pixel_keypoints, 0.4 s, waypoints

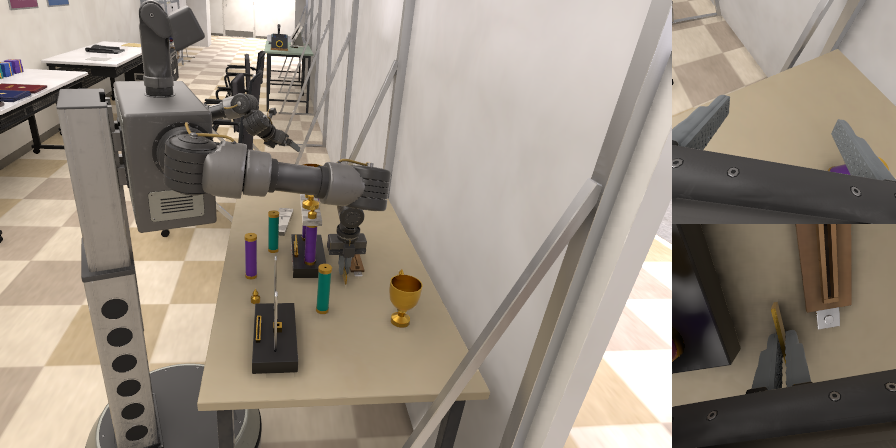R 24 141 1421, -8 85 52, 98 -1 18, 6. L -201 -319 1865, 44 24 86, 81 32 -50, 110. Base. Camera 786, 7 -89 -45

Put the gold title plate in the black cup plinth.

R511518500504567501510566500 L433363500 B500500500
